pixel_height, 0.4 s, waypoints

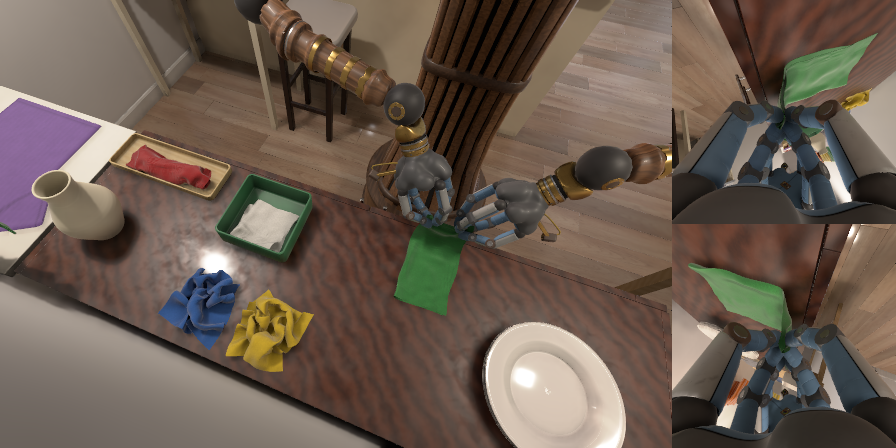R 249 671 369, 36 78 -51, 85 -6 52, 9, tips 0 -15 175, 14 0 175, -1 13 175, -12 -1 174. L 317 672 344, -67 74 -8, 23 10 -97, 7, tips 0 14 176, 13 0 176, -1 -13 175, -11 0 174. Base. Camera 745, 2 88 47, 100 -2 0

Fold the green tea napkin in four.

R431223088522500494491t500502499i496500498m502496498r501500500 L463233089519499487493t500496498i494500497m500505497r502500499
